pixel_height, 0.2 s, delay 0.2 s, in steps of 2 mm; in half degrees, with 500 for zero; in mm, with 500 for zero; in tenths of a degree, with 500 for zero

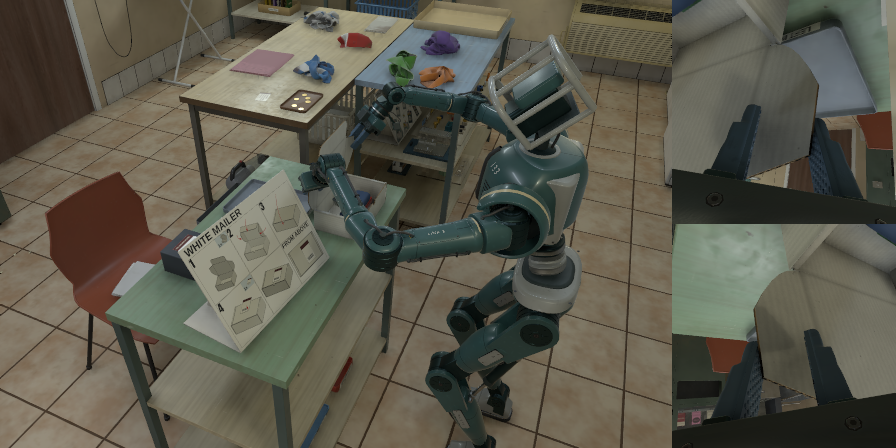R 56 925 1659, -63 75 -20, 32 1 -95, 33. L -69 926 1382, -27 75 60, -91 0 -41, 37. Base. Camera 1964, 0 61 79, 100 0 0

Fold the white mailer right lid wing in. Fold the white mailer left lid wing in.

R357145519500534500467 L322186519500466501463 B500500500
